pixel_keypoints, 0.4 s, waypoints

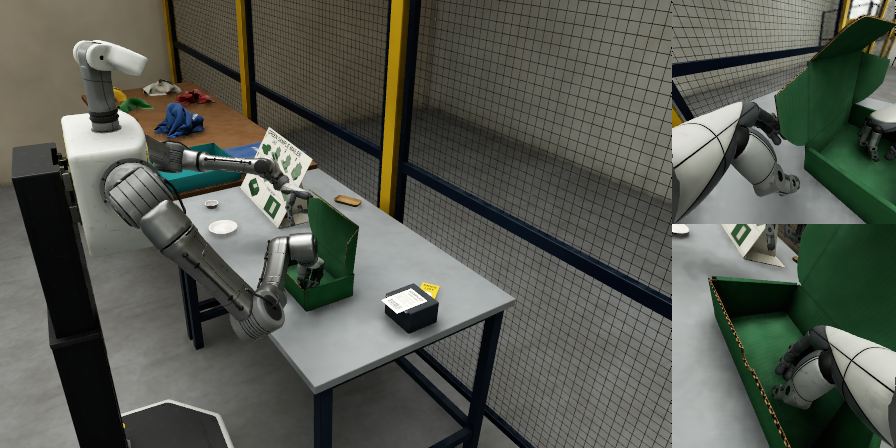R -100 201 1819, -17 88 44, 40 -35 85, 13, tips 16 34 134, 24 64 134, 6 63 133, -11 64 130. L -116 -10 1991, 10 99 -7, -99 10 -3, 58, tips 13 -14 134, 26 -88 135, 7 -88 135, -11 -43 72. Base. Camera 1063, 2 -88 -48

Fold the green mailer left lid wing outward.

R474549502465600499471591503t500501499i501506502m500510505r499507502 L453449491445501492469497492t500500500i500500500m500499500r500500500 B500500500
